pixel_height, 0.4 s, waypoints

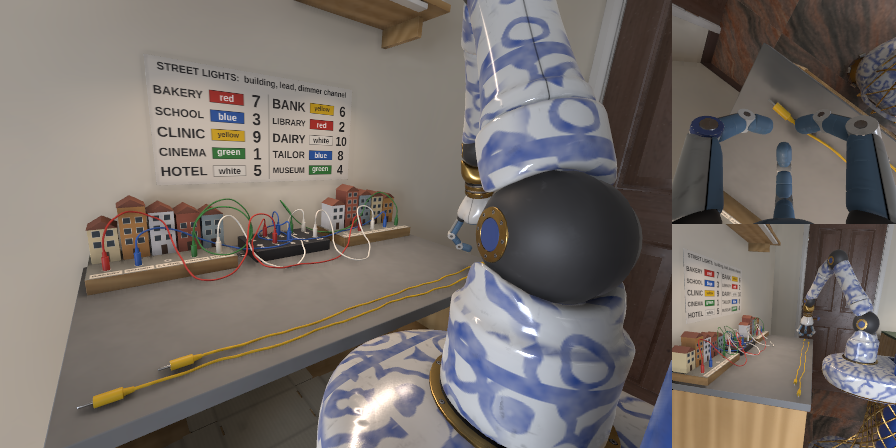R 357 233 709, 23 96 19, -75 29 -59, 29, tips 0 -22 133, 19 11 133, -20 11 133. Base. Camera 279, 1 25 97, 100 -4 0

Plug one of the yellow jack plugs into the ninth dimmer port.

R479265003500517498499t500499500i500500500m499500500 B500500500
